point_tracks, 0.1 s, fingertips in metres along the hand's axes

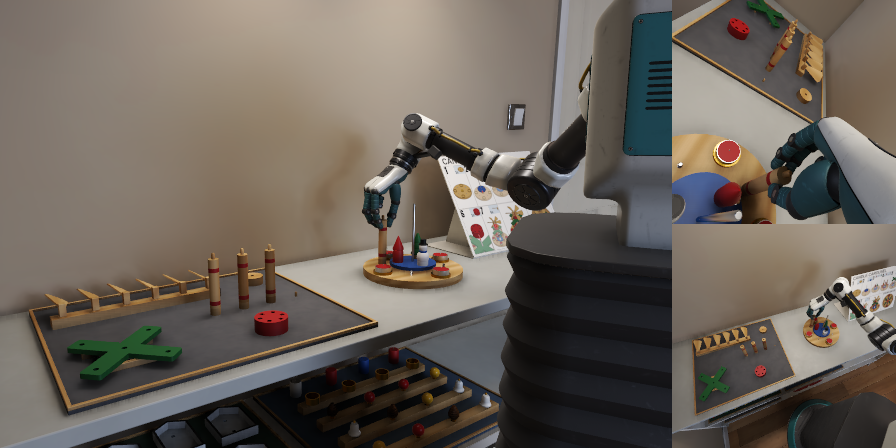R 115 -4 1308, 1 98 20, -90 10 -42, 13, tips 15 33 125, 24 61 126, 6 61 125, -10 40 65, -21 39 59. Base. Camera 1205, 0 -98 -20
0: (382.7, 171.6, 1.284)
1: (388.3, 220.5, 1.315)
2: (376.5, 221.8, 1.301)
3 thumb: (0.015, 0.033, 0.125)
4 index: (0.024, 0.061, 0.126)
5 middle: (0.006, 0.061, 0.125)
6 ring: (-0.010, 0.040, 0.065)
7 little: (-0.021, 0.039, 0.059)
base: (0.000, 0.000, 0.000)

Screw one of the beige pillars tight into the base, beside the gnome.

0: (382.7, 171.2, 1.284)
1: (386.0, 220.4, 1.312)
2: (378.8, 221.2, 1.303)
3 thumb: (0.015, 0.040, 0.123)
4 index: (0.023, 0.056, 0.124)
5 middle: (0.006, 0.059, 0.124)
6 ring: (-0.010, 0.040, 0.062)
7 little: (-0.020, 0.039, 0.056)
